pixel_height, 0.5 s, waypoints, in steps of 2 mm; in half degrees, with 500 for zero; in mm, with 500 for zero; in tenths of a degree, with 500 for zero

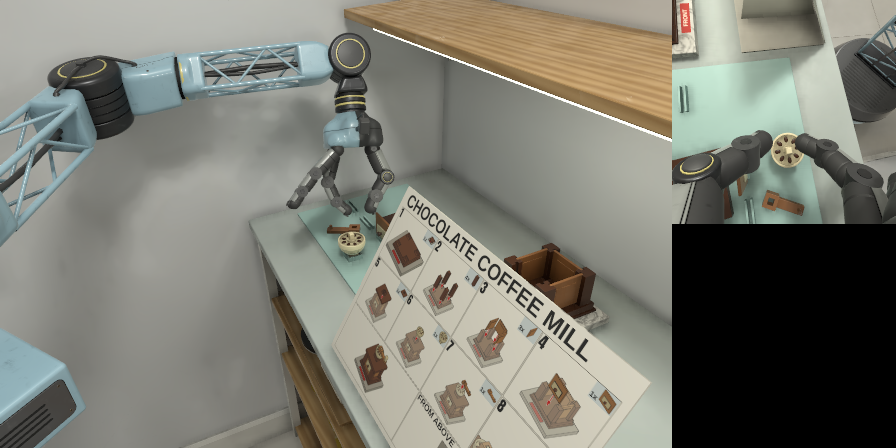R 3 503 885, 1 87 -49, -98 -8 -16, 24, tips 0 -25 176, 30 124 157, 0 23 178, -30 125 157. Base. Camera 1438, -4 52 85, 100 8 0

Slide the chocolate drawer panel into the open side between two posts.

R386197461472474507501t500500500i500500500m500500500r500500500 B500500500
